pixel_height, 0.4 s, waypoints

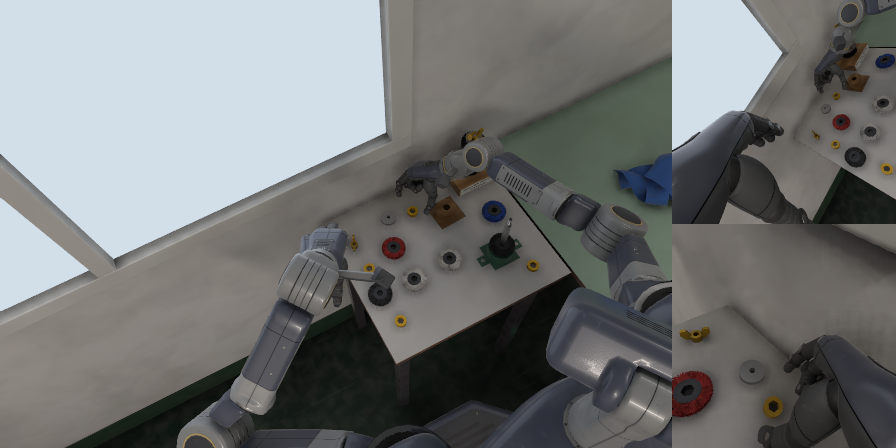R 59 1192 706, -24 93 -29, -77 0 64, 46, tips 15 5 124, 15 88 125, 6 43 74, -9 40 66, -21 39 60. L -94 908 407, 0 100 0, -7 0 -100, 96, tips 15 12 123, 21 -106 124, 4 -106 125, -13 -107 122, -28 -104 102. Base. Camera 1247, -10 87 48, 99 11 0

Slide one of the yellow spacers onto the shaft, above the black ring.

R412202045500500500492t500505500i500494500m500500500l500500500 L338268339 B500500500
